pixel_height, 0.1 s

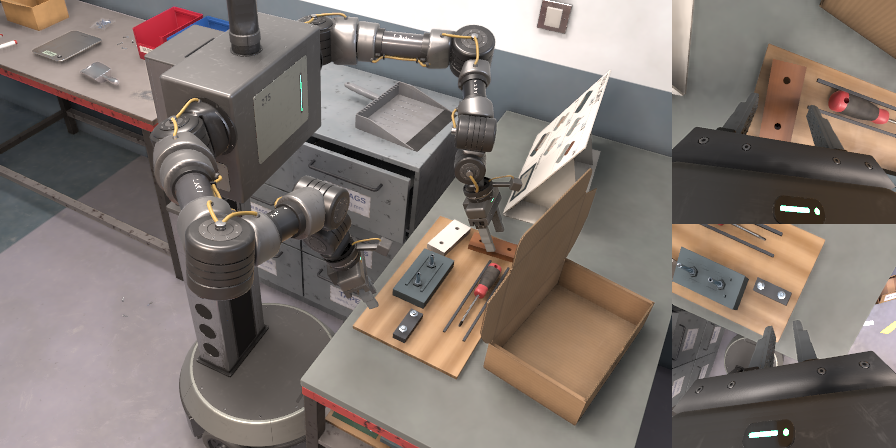R 71 970 885, 42 90 3, 7 0 -100, 26. L 385 1059 1159, 38 91 -19, -44 0 -90, 68. Base. Camera 1114, 0 66 75, 100 0 0

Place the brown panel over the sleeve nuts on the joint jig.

R370295143 L493238047500499500500 B500500500
